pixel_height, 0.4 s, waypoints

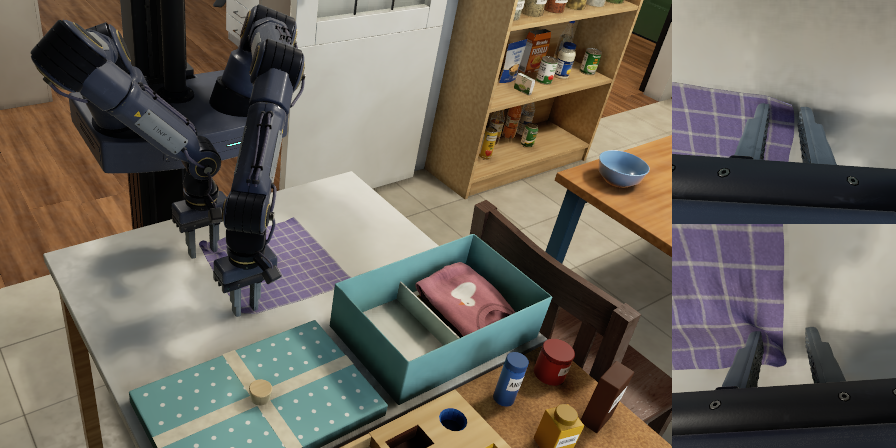R -191 932 1165, 1 100 0, -84 1 -54, 38. L -83 932 997, 1 100 1, -85 2 -53, 26. Base. Camera 945, 6 58 81, 99 -10 0

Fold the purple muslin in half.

R204248011500500500475 L246305010500500501487 B500500500
